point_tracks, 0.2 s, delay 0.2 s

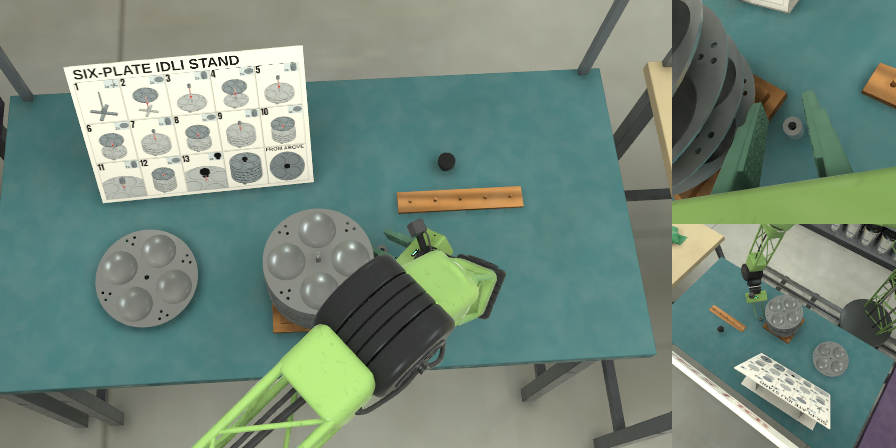R 81 34 1529, -61 -29 74, 67 -69 28, 34. Base. Camera 1497, 1 -36 -93
0: (422.0, 261.7, 1.440)
1: (368.8, 251.0, 1.521)
2: (387.5, 231.0, 1.536)
base: (0.000, 0.000, 0.000)

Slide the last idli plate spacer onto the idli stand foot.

0: (419.7, 267.5, 1.474)
1: (368.0, 256.6, 1.555)
2: (386.3, 236.8, 1.570)
